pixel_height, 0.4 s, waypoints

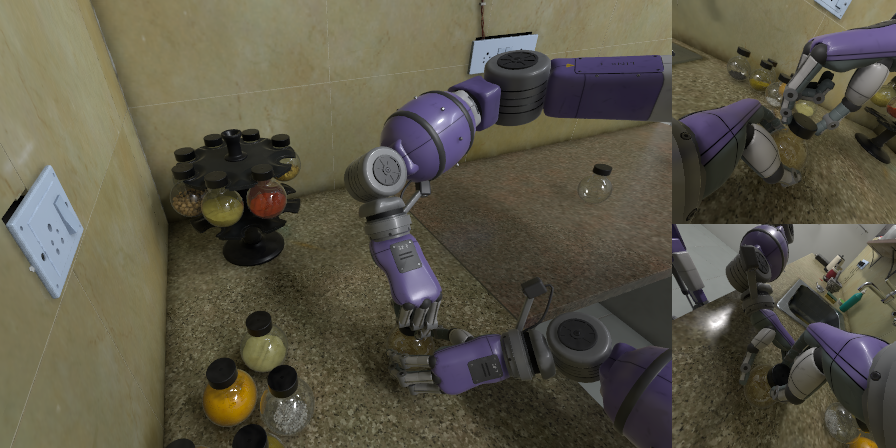R 97 436 377, 0 100 1, 37 1 -93, 21, tips 15 20 124, 15 67 125, 7 44 65, -10 42 58. L 102 492 379, -53 51 68, 79 0 61, 63, tips 16 -9 124, 21 -86 126, 4 -87 125, -12 -82 122. Camera 534, -2 56 83, 100 4 0

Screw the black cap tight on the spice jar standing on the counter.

R411321097499584500485t502520496i503480494m500501498r500501498 L412344042500500500485t500477497i499513499m500508499r501503500
